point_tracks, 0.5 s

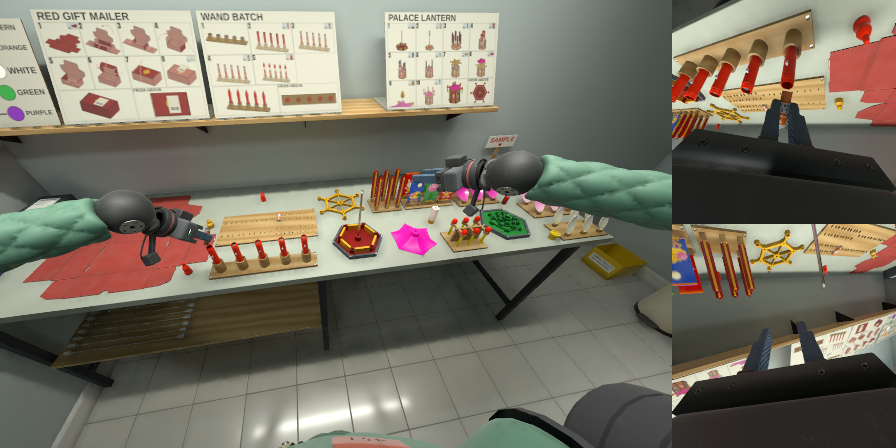R 238 -133 618, -57 -15 81, -78 41 -47, 36. L -377 36 642, 19 29 94, -93 -24 27, 12. Base. Camera 614, 0 -75 -66
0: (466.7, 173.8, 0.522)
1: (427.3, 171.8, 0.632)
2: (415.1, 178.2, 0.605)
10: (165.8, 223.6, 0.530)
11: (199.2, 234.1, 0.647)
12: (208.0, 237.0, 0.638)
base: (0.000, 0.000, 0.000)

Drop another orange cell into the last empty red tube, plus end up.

0: (467.0, 173.9, 0.521)
1: (427.4, 171.8, 0.631)
2: (415.2, 178.2, 0.604)
10: (167.2, 225.7, 0.533)
11: (201.9, 236.3, 0.648)
12: (207.3, 238.1, 0.643)
